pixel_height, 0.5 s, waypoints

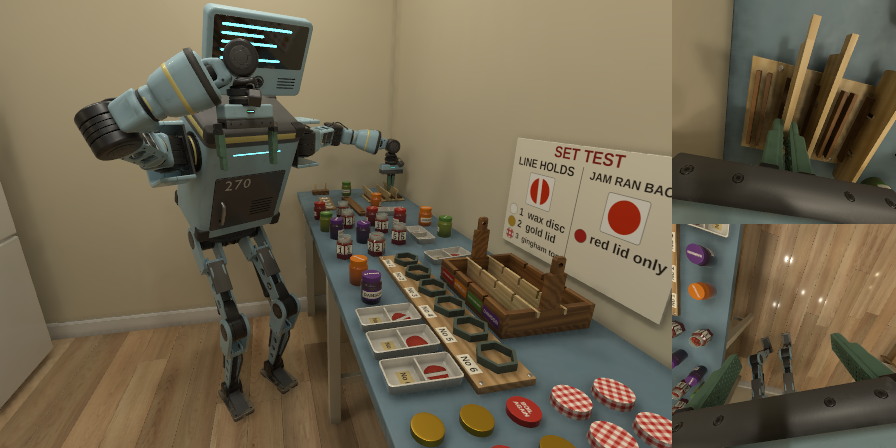R -194 118 791, 0 100 0, -76 0 -65, 110. L 276 402 1771, 0 100 0, -98 0 -19, 5. Base. Camera 460, 0 32 95, 100 1 0

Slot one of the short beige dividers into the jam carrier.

R249161342 L390178116500500500495 B500500500
